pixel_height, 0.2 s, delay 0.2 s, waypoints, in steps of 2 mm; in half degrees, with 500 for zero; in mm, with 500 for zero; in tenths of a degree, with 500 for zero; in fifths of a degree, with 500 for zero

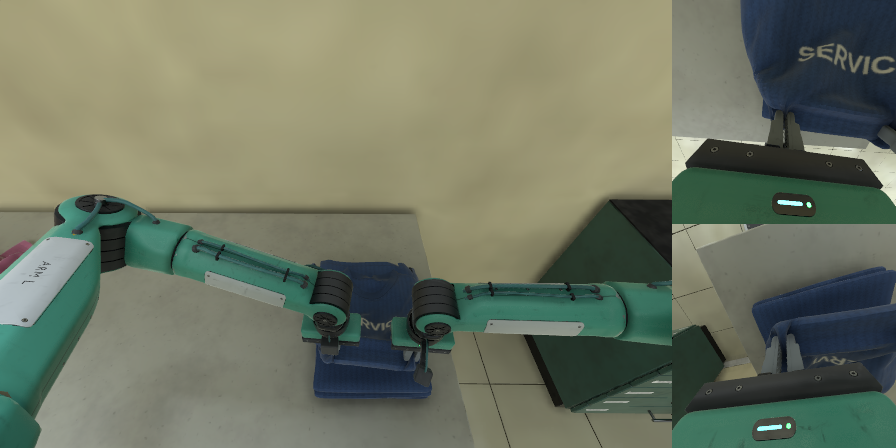R 162 658 245, 0 100 0, -100 0 8, 9. L -8 657 258, 1 100 -2, 100 -1 -9, 4. Base. Head 0 46. Camera 1614, 0 72 69, 100 0 0

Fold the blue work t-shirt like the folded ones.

R397352483500516499499 L318336483501515501497 B500500500
